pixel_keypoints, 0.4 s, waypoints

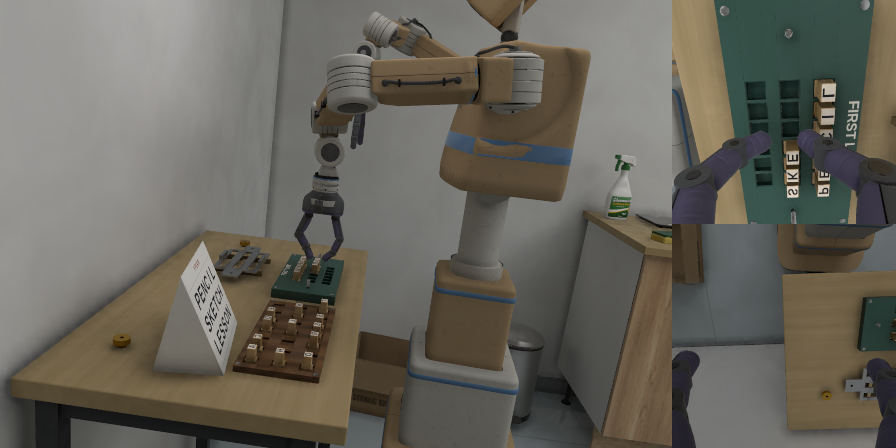R 58 -228 1576, -11 97 23, -16 21 -96, 126, tips 0 -74 146, 0 74 147. L -41 68 1288, -11 97 23, -99 -13 6, 20, tips 0 19 146, 0 -18 147. Base. Camera 443, 11 -97 -23

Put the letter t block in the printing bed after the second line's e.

R525311498523374498516379498 L495495365477579369500584368t500500500i500500500 B500500500
